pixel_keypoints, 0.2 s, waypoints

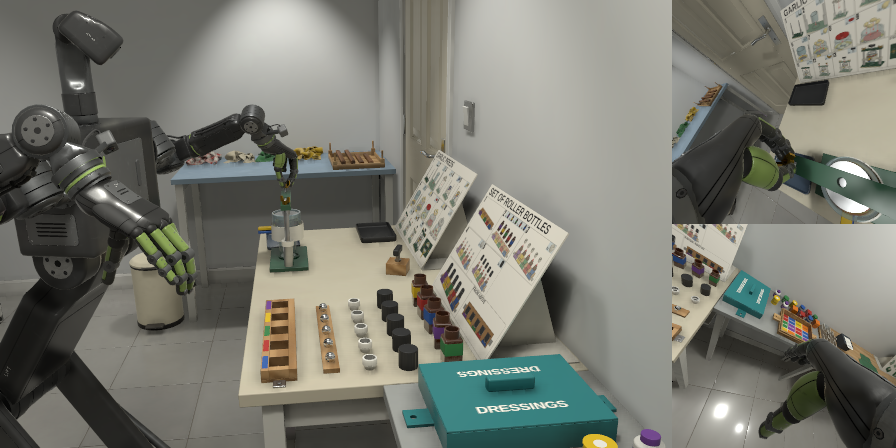R -250 72 807, 3 96 28, 98 3 -19, 96, tips 15 -12 123, 21 106 124, 4 106 125, -13 107 122, -28 104 102. L -147 -123 1801, 2 96 27, -66 22 -72, 9, tips 15 -33 124, 23 -55 125, 6 -58 125, -10 -43 56, -22 -41 51. Base. Camera 597, -3 -96 -28

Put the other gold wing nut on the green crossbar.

R302449500273577500353582500t500500500 L448377500447438502452437498t497490497i500500500m500506497r500500500l500500500 B500500500
